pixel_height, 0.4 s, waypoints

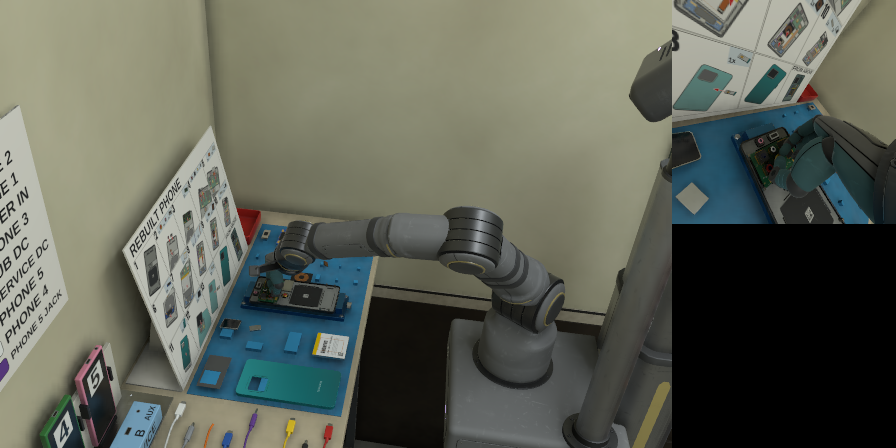R -102 898 1060, -11 99 -4, -27 1 96, 0, tips 15 31 90, 16 46 92, 5 36 60. Base. Camera 928, 2 57 82, 100 -3 0

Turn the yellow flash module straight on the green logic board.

R271290031500522499501t500504498i501497498m500500496 B500500500
